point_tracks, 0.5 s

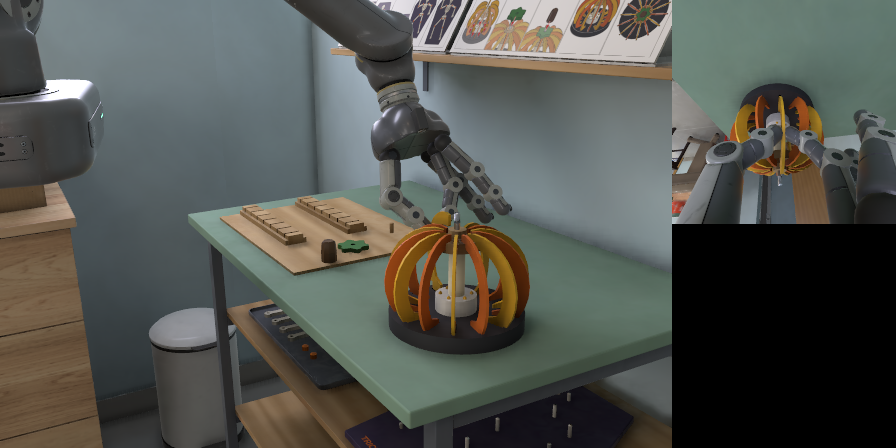R 138 -4 1012, 24 96 -14, 95 -20 25, 0, tips 0 -13 176, 30 99 175, 0 9 178, -30 99 175. Base. Camera 414, -3 -96 -29
0: (409.2, 141.8, 1.029)
1: (424.1, 221.4, 1.010)
2: (436.7, 218.7, 1.015)
3: (0.000, -0.013, 0.176)
4: (0.030, 0.099, 0.175)
5: (0.000, 0.009, 0.178)
6: (-0.030, 0.099, 0.175)
base: (0.000, 0.000, 0.000)

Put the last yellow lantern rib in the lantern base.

0: (411.0, 146.5, 1.023)
1: (424.9, 227.3, 1.009)
2: (437.6, 224.4, 1.014)
3: (0.000, -0.008, 0.173)
5: (0.000, 0.000, 0.173)
